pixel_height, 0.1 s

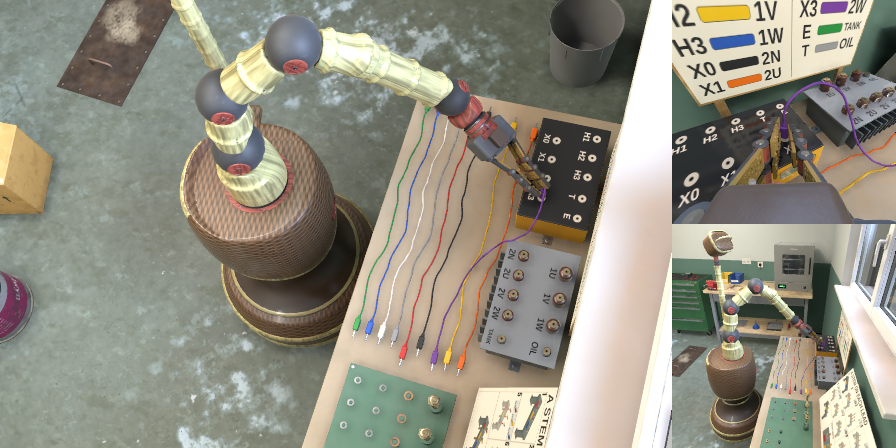R 175 1665 728, 63 48 -61, -69 0 -72, 12. Camera 1788, -15 92 37, 99 17 0

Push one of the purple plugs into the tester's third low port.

R534187111501500502488
